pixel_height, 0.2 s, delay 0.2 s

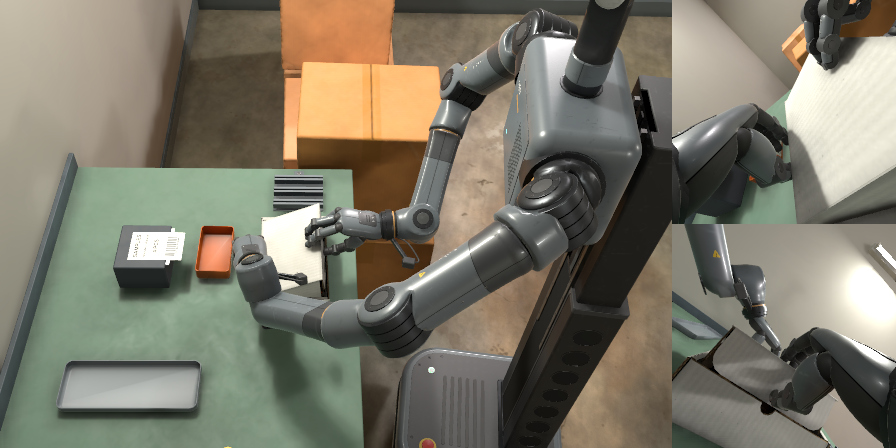R 2 1226 969, -75 66 -3, -66 -75 -2, 38, tips 16 20 123, 26 75 125, 6 75 125, -13 41 62. L -141 1272 942, -13 97 21, 18 23 -96, 28, tips 17 -24 124, 25 -69 125, 6 -69 125, -15 -69 121. Base. Camera 1332, 2 77 64, 100 -3 0

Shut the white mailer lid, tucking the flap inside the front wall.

R320246101501500492501t500499500i500501500m500501500r500500500 L253266060500500500499t502499500i500500500m500499500r500500500 B500500500
